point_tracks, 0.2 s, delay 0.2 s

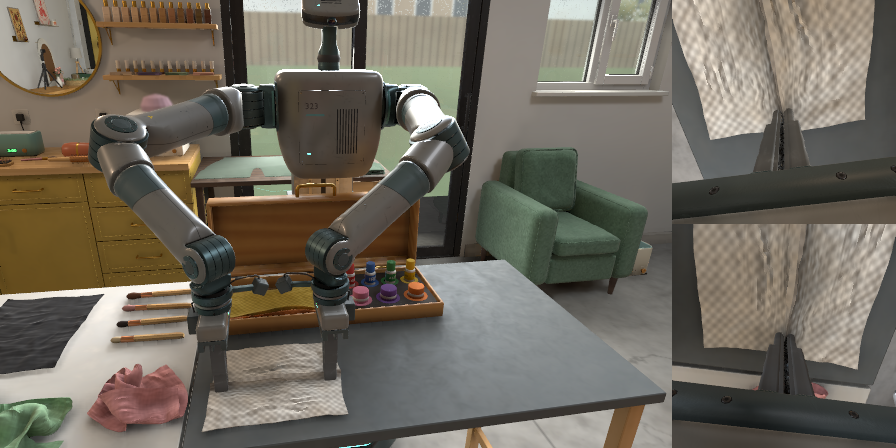R -218 302 847, -1 93 36, 17 35 -92, 2. L -13 291 880, -1 94 35, -16 -35 92, 2. Base. Camera 600, 1 -93 -36
0: (214.9, 328.1, 0.804)
1: (220.8, 377.9, 0.857)
2: (220.0, 385.9, 0.836)
10: (329.0, 318.1, 0.838)
11: (327.8, 366.8, 0.891)
12: (329.5, 374.2, 0.870)
base: (0.000, 0.000, 0.000)

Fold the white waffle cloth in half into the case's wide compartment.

0: (214.4, 326.0, 0.801)
1: (220.2, 376.5, 0.853)
2: (219.5, 383.6, 0.835)
10: (329.0, 315.8, 0.836)
11: (327.9, 364.9, 0.888)
12: (329.4, 371.6, 0.870)
